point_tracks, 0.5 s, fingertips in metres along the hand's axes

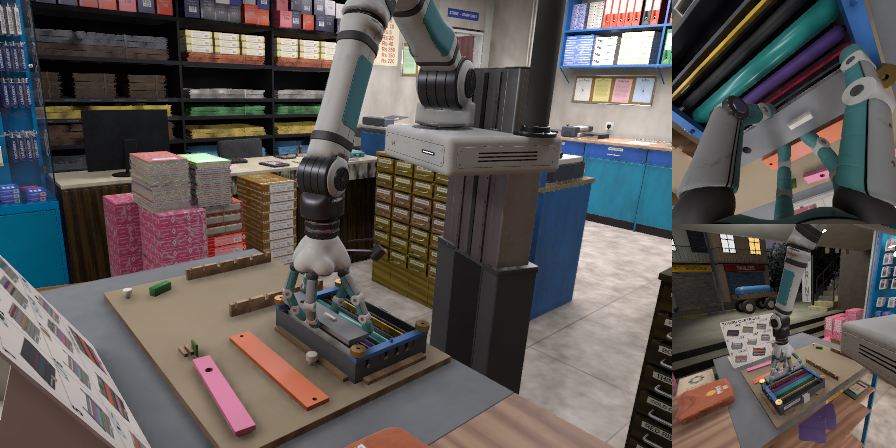R -28 161 890, -2 96 28, -79 15 -59, 43, tips 0 -30 146, 93 -31 143, 17 24 146, -17 24 146, -94 -32 143. Base. Camera 485, 2 -96 -27
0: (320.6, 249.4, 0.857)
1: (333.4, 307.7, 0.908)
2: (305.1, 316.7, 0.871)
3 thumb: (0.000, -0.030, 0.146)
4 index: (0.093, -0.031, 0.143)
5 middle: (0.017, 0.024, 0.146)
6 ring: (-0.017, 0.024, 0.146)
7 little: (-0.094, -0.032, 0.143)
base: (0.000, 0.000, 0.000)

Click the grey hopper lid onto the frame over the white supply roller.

0: (319.9, 257.1, 0.859)
1: (329.6, 315.7, 0.907)
2: (308.0, 322.9, 0.878)
3 thumb: (0.000, -0.012, 0.138)
4 index: (0.089, -0.029, 0.145)
5 middle: (0.013, 0.008, 0.139)
6 ring: (-0.012, 0.010, 0.140)
7 little: (-0.090, -0.030, 0.145)
